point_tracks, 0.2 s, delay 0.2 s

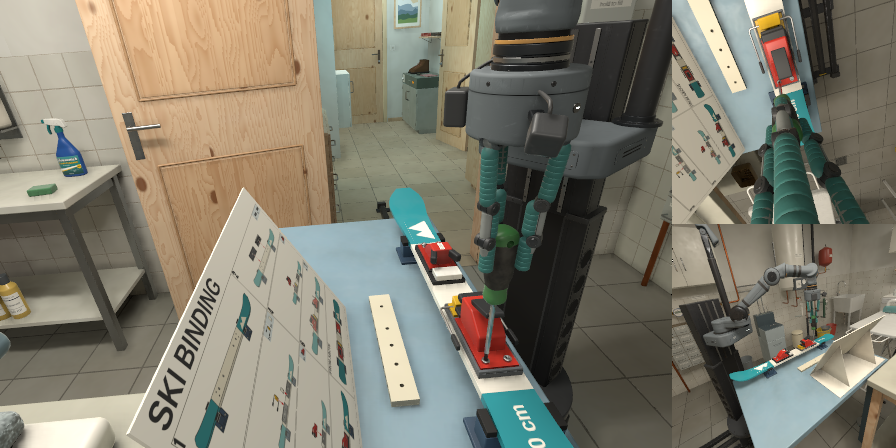R 189 34 430, 7 89 45, 86 -28 42, 31. Base. Camera 471, -7 -89 -45
0: (515.1, 150.4, 0.376)
1: (484.4, 259.7, 0.420)
2: (514.7, 245.8, 0.441)
base: (0.000, 0.000, 0.000)

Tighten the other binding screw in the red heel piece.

0: (514.8, 155.6, 0.377)
1: (487.4, 261.0, 0.426)
2: (511.6, 252.9, 0.437)
